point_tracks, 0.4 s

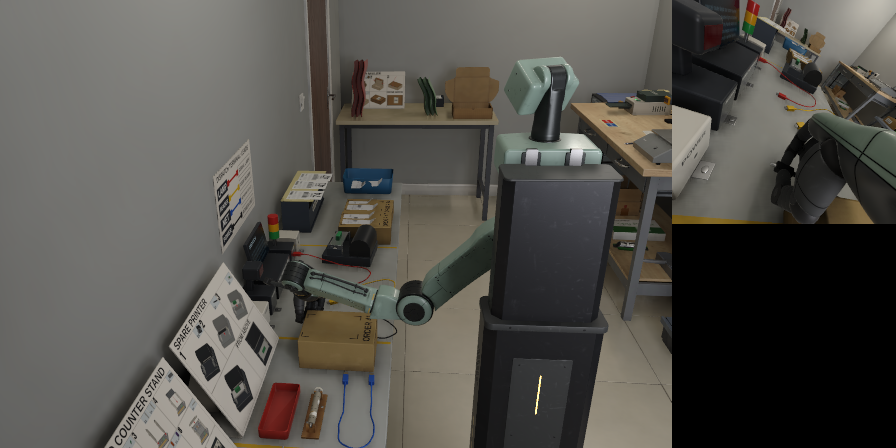R -97 300 1870, -8 89 45, 43 -37 82, 1, tips 22 40 128, 24 67 131, 8 53 76, -14 50 68. Base. Camera 1059, -3 -91 -40
0: (306.7, 285.6, 1.816)
1: (302.9, 319.0, 1.861)
2: (305.9, 315.8, 1.878)
3: (0.022, 0.040, 0.128)
4: (0.024, 0.067, 0.131)
5: (0.008, 0.053, 0.076)
6: (-0.014, 0.050, 0.068)
base: (0.000, 0.000, 0.000)

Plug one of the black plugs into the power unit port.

0: (306.3, 284.4, 1.815)
1: (302.6, 317.9, 1.860)
2: (305.6, 314.7, 1.877)
3: (0.026, 0.061, 0.117)
4: (0.029, 0.047, 0.118)
6: (-0.014, 0.052, 0.067)
